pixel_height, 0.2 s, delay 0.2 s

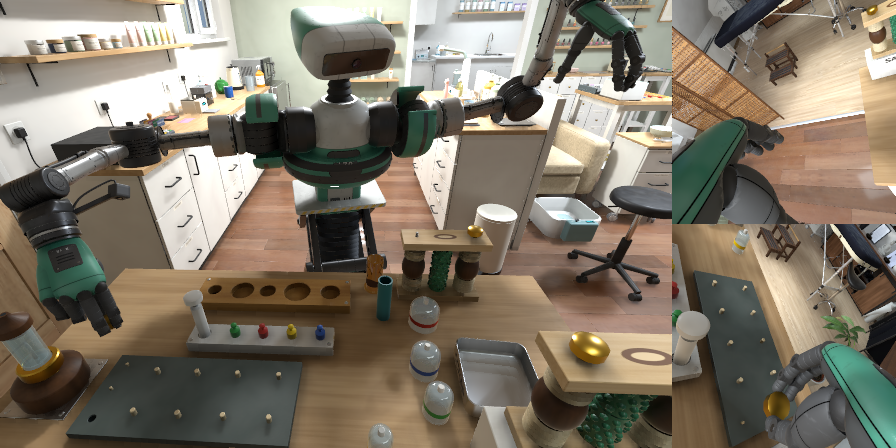R -381 395 380, -2 100 0, 65 1 -76, 22, tips 15 28 124, 24 66 125, 6 65 125, -9 41 58, -21 41 52. L 496 98 699, 0 100 0, -45 0 89, 96, tips 15 12 123, 21 -106 124, 4 -106 125, -13 -107 122, -28 -104 102. Base. Camera 530, -1 51 86, 100 2 0

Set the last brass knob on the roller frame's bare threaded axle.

R149283183501492499485t502522493i499490497m500489496r499501499l500501499 L588080431 B500500500
